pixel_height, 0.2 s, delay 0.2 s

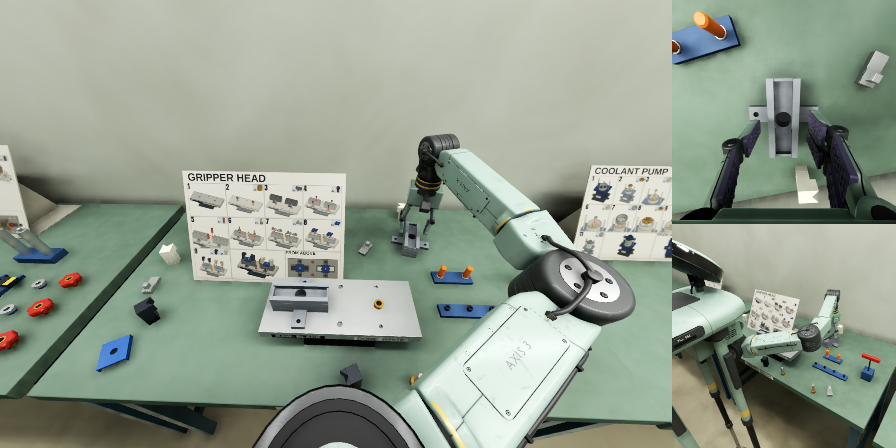R 243 462 519, 0 100 -1, -96 0 29, 60. Base. Head 1 41. Camera 538, 0 65 76, 100 0 0

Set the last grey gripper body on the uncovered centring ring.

R413226076501499499500 B500500500
